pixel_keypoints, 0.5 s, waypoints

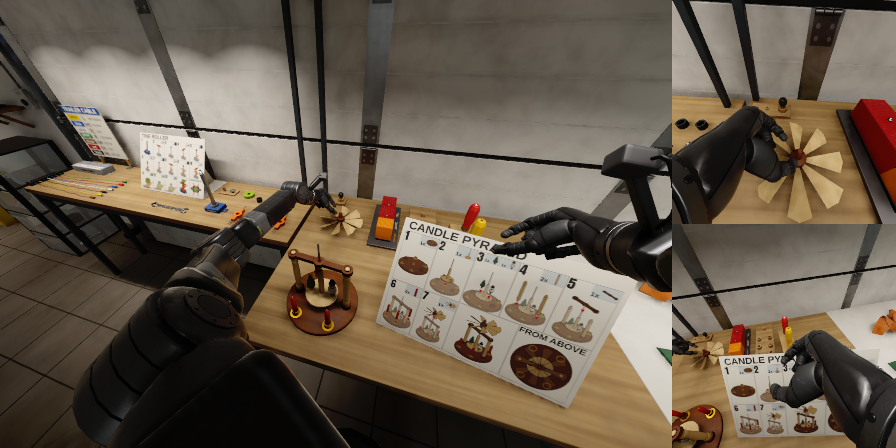R 292 29 386, -45 31 84, 70 -46 55, 21, tips 15 21 124, 15 72 126, 6 44 75, -10 40 66, -21 39 59. L -9 -65 904, 62 58 53, 6 63 -77, 19, tips 15 -23 125, 15 -70 126, 6 -43 74, -10 -40 66, -22 -40 59. Base. Head 44 39. Camera 605, -1 -77 -64

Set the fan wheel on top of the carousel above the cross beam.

R769489500664534496671514504t500500500i500500500m500500500r500500500l500500500 L482453517501484522501479511t500496500i500505500m500500500r500499499l500500499
